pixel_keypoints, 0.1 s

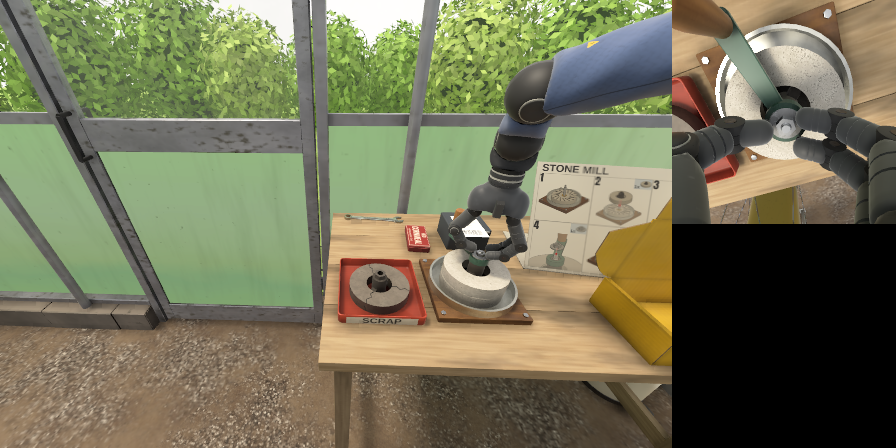R 340 67 647, 1 85 53, 91 21 -36, 18, tips 0 -21 159, 15 20 160, -15 20 160. Base. Head 7 32. Camera 1332, 0 -84 -54

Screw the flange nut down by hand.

R657475500632542489652542510t500500501i500500500m500500500 B500500500
